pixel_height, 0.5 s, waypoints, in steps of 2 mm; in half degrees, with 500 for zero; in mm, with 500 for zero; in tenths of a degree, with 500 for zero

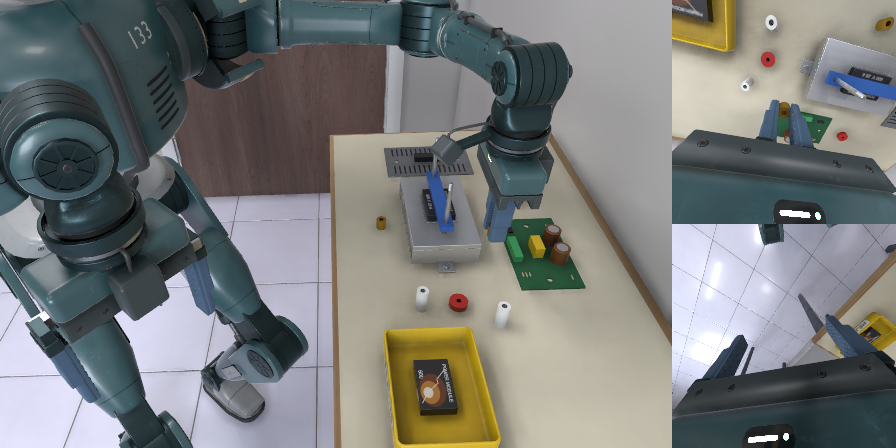R -178 379 279, 0 100 0, 67 0 74, 110. L 193 455 503, 0 100 -1, -2 1 100, 15. Base. Camera 1325, -2 66 75, 100 3 0

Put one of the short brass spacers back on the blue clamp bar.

R148339473 L456167458500500500494 B500500500
